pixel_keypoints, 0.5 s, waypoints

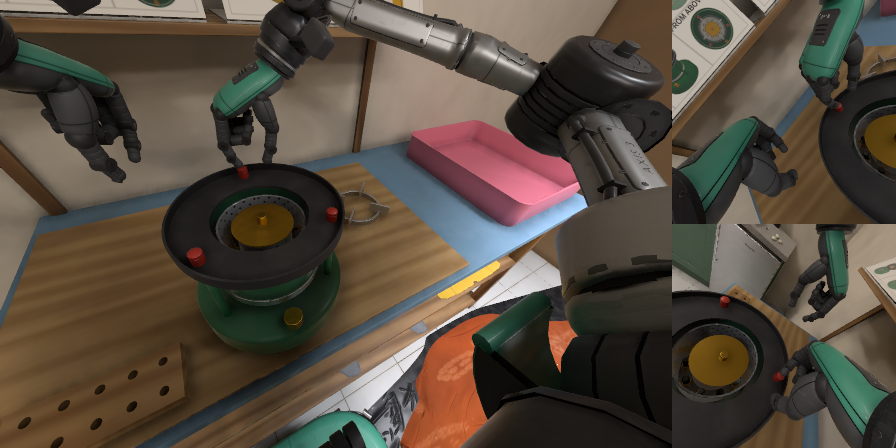R -137 -108 391, -6 70 71, -93 22 -28, 17, tips 15 25 124, 15 71 126, 6 44 74, -10 40 66, -21 40 59. L -268 -79 300, -8 71 70, 14 70 -70, 17, tips 15 -25 124, 15 -69 126, 6 -43 74, -10 -40 66, -21 -39 60. Base. Head -29 37. Camera 453, 7 -71 -70

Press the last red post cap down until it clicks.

R403301553430413539410418544t500500500i500494500m500500500r500500500l500500500 L220232510284417507296395506t500501500i500500500m500500500l500500500 B500500500
